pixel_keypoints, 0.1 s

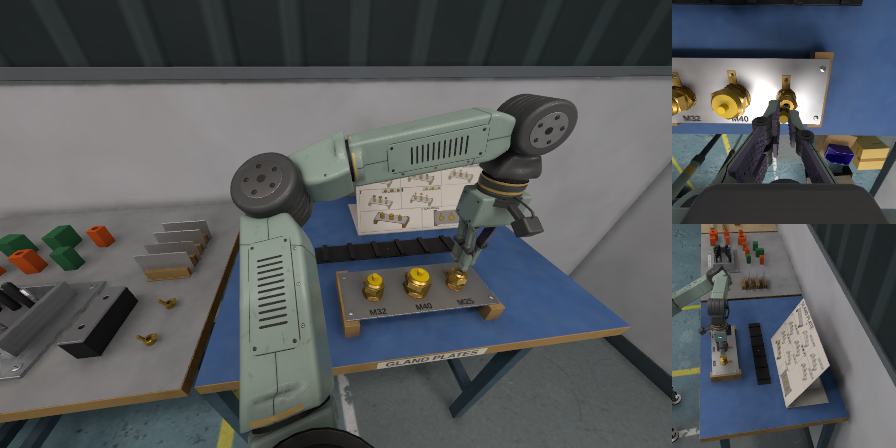R 259 66 445, -1 81 58, 99 -7 11, 10. Base. Camera 1323, 0 -81 -58

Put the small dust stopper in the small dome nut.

R652476515622552515633550513 B500500500
